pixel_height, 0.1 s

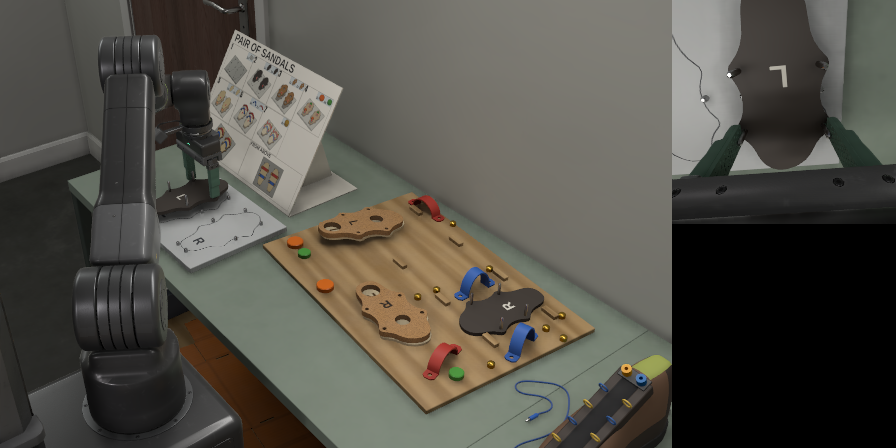R -298 1012 1687, 0 100 0, -62 0 78, 88. Base. Camera 1071, 0 55 83, 100 1 0

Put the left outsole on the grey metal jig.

R202184053500500501490 B500500500
